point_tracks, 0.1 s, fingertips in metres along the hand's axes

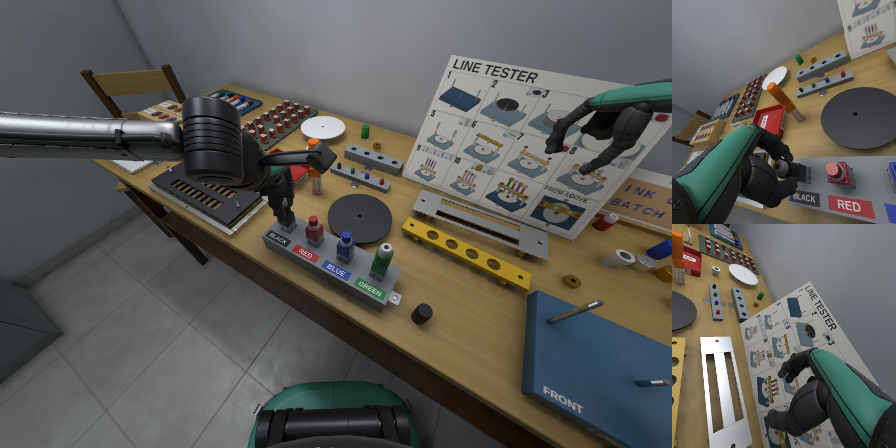R 409 -118 389, -1 63 78, -23 -76 61, 47, tips 15 16 125, 24 77 125, 6 78 125, -9 41 66, -21 39 60. L -101 -34 431, -1 63 78, -2 78 -63, 20, tips 15 -28 124, 24 -62 126, 6 -63 125, -10 -40 58, -21 -41 53. Base. Camera 427, 1 -63 -78
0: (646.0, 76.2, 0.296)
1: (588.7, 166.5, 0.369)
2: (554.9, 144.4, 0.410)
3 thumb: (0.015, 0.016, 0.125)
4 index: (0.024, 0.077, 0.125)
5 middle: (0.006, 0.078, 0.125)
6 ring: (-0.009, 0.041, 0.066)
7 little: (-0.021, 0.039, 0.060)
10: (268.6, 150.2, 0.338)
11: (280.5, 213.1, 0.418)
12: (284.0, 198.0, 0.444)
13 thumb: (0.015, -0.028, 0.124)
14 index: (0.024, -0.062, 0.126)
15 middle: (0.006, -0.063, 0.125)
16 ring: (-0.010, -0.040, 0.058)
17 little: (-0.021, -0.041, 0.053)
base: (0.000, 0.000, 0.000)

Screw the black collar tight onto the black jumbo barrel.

0: (646.1, 75.9, 0.296)
1: (588.7, 166.3, 0.369)
2: (555.1, 144.3, 0.409)
3 thumb: (0.015, 0.015, 0.125)
5 middle: (0.006, 0.077, 0.125)
6 ring: (-0.009, 0.041, 0.067)
10: (268.0, 150.8, 0.337)
11: (278.0, 210.1, 0.424)
12: (285.4, 201.5, 0.438)
13 thumb: (0.015, -0.040, 0.121)
14 index: (0.023, -0.055, 0.124)
15 middle: (0.006, -0.058, 0.123)
16 ring: (-0.010, -0.041, 0.057)
17 little: (-0.021, -0.041, 0.052)
